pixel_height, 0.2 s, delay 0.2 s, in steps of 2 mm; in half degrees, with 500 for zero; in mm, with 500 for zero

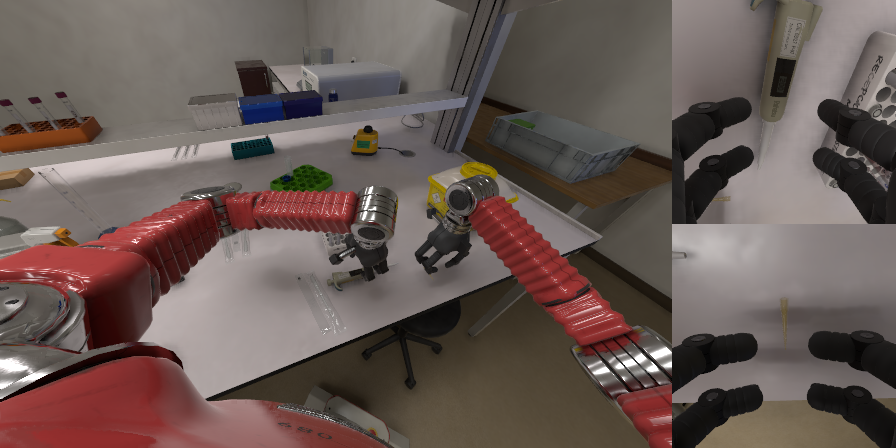R 276 511 369, 0 100 0, 94 0 35, 28, tips 18 -22 130, 18 22 131, -18 22 131, -18 -22 130. L 72 470 353, 4 95 32, -46 -26 85, 41, tips 18 29 147, 18 -29 147, -18 -29 147, -18 29 147. Camera 1468, 0 69 72, 100 0 0

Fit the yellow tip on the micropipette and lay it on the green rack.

R435263479500500500501t500499500i500500500m500500500r500500500 L364265490498517522500i500500500m500500500r500500500
